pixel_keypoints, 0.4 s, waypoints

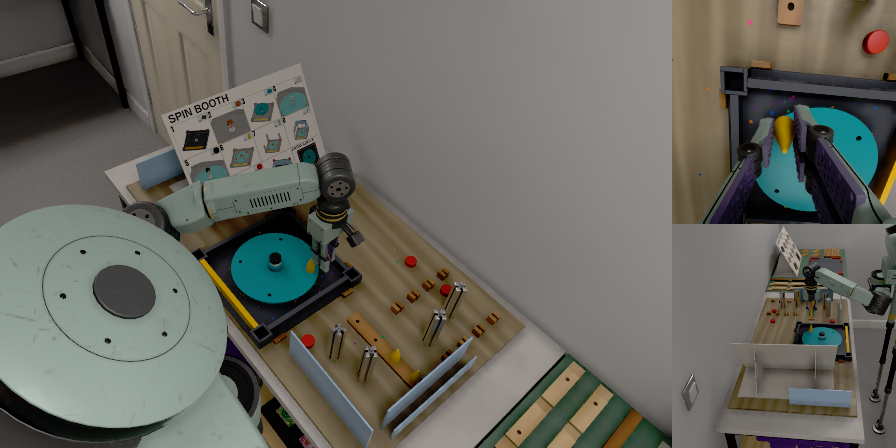R -23 75 1136, -9 67 74, -70 48 -53, 18. Base. Camera 1023, 9 -67 -74

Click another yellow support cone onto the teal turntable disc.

R461456539464506534455515539 B500500500
